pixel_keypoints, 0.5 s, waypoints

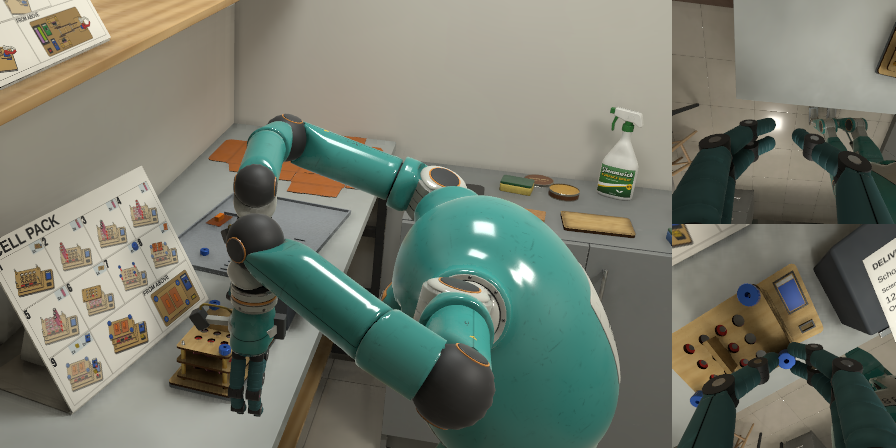R -149 149 1486, -6 91 41, 67 -26 69, 9, tips 0 -13 145, 12 12 146, -12 14 146. L -114 235 1133, -6 91 42, 14 -40 90, 17, tips 0 18 145, 12 -17 146, -12 -17 147. Base. Camera 858, 6 -91 -41

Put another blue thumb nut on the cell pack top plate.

R418533502411621511421624494t500510496i500494498m500490496 L417643500419743502413769498t500500500i500500500m500501500
